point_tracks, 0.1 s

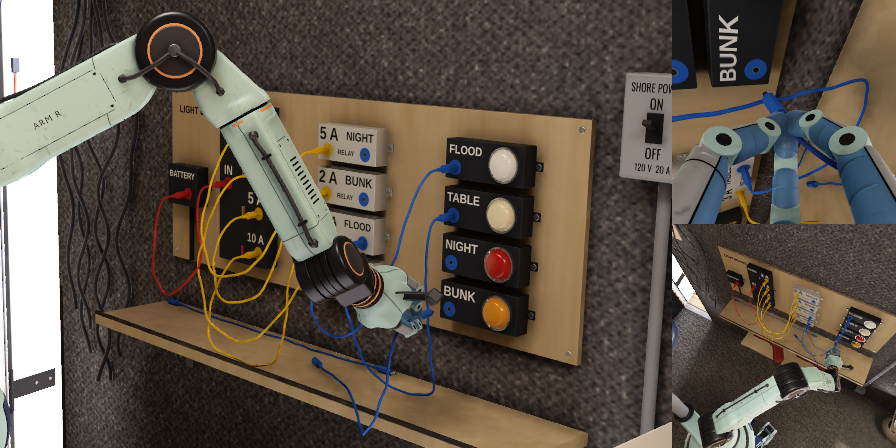R 117 137 1683, 50 30 81, -56 83 4, 0, tips 0 -3 147, 5 5 148, -5 5 148. Base. Camera 583, 2 -98 -18
0: (375.3, 293.3, 1.585)
1: (416.0, 307.7, 1.682)
2: (408.5, 318.6, 1.683)
3: (0.000, -0.003, 0.147)
4: (0.005, 0.005, 0.148)
5: (-0.005, 0.005, 0.148)
base: (0.000, 0.000, 0.000)

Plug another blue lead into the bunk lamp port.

0: (374.7, 290.9, 1.594)
1: (427.6, 293.8, 1.686)
2: (402.5, 329.7, 1.690)
3: (0.000, 0.026, 0.126)
4: (-0.030, -0.017, 0.113)
5: (0.030, -0.017, 0.113)
